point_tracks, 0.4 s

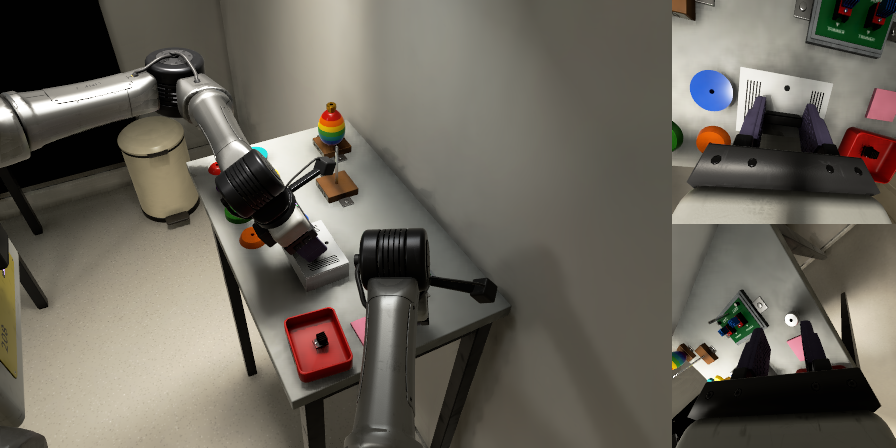R 109 112 758, 24 41 88, -1 91 -42, 40. L -47 27 870, 43 49 76, 43 63 -64, 43. Base. Camera 684, -1 -72 -70
0: (400.3, 273.8, 0.652)
1: (409.9, 281.2, 0.770)
2: (411.8, 321.5, 0.745)
10: (269.0, 202.0, 0.779)
11: (314.6, 252.3, 0.850)
12: (299.4, 227.5, 0.890)
base: (0.000, 0.000, 0.000)

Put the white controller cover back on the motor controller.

0: (398.6, 287.5, 0.663)
1: (409.4, 292.0, 0.781)
2: (410.5, 332.1, 0.757)
10: (269.0, 201.8, 0.779)
11: (313.5, 250.1, 0.853)
12: (300.6, 229.1, 0.887)
